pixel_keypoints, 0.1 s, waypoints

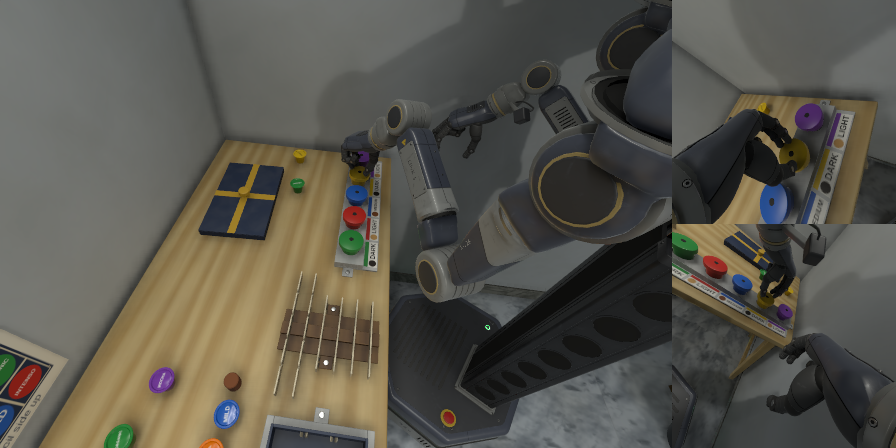R 309 -196 808, -6 63 77, -95 -26 14, 60, tips 15 9 125, 24 84 125, 6 84 125, -10 40 67, -22 39 60. L 64 -151 805, -5 63 78, 67 60 -43, 27, tips 15 -25 124, 23 -66 125, 6 -68 125, -10 -40 66, -21 -39 59. Base. Camera 595, 4 -63 -77

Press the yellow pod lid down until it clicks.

R632327500629394500599384501t500500500i500500500m500500500r500500500l501501499 L528362511527424512518413507t499499500i500499500m500500501r500500501l500500501 B500500500
